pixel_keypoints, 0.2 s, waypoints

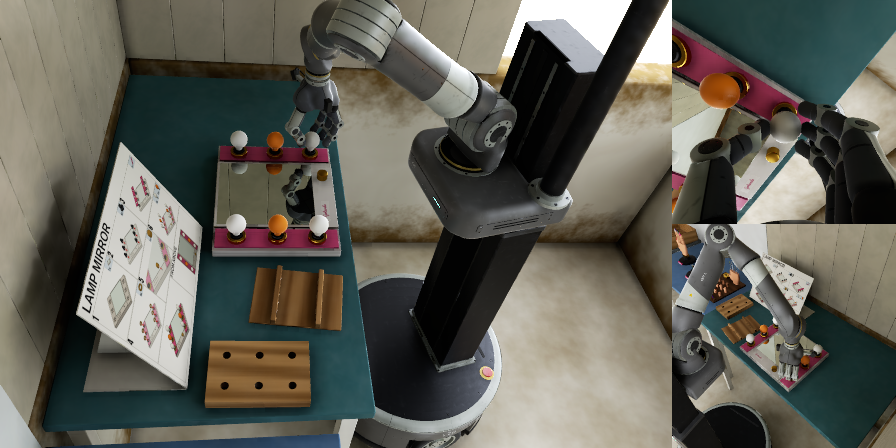R -65 -232 1553, -11 67 73, 83 -35 44, 40, tips 0 -30 176, 30 27 178, 0 33 179, -30 28 178. Base. Camera 1923, 11 -67 -73

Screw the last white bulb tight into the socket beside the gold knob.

R478312501466368507483368494t500502500i500500500m500495499r500499500
